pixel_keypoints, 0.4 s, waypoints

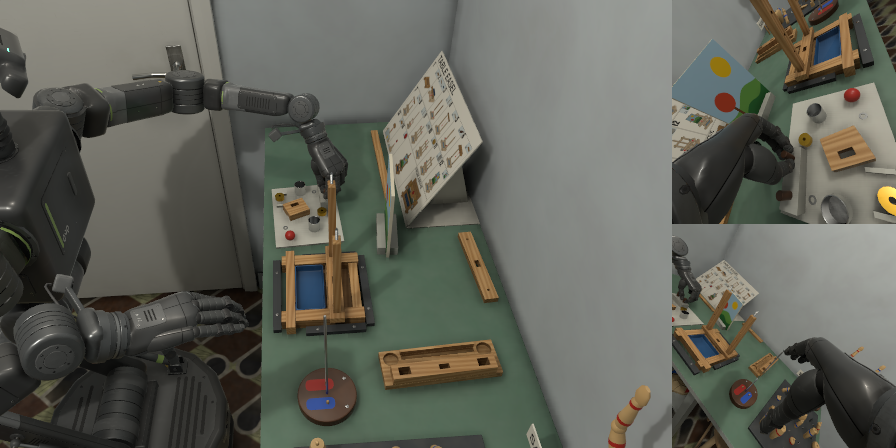R -198 165 839, 37 50 79, 79 -61 1, 96, tips 15 -12 123, 21 106 124, 4 106 125, -13 107 122, -28 104 102. L -26 -85 1461, 1 71 71, -61 -55 56, 5, tips 15 -36 124, 23 -57 125, 6 -54 125, -10 -40 66, -21 -39 59. Base. Camera 1021, 0 -71 -71

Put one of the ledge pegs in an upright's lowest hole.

R318617500 L488387491487440490491446493t500493498i500502499m500503499r500500495l500500496 B500500500
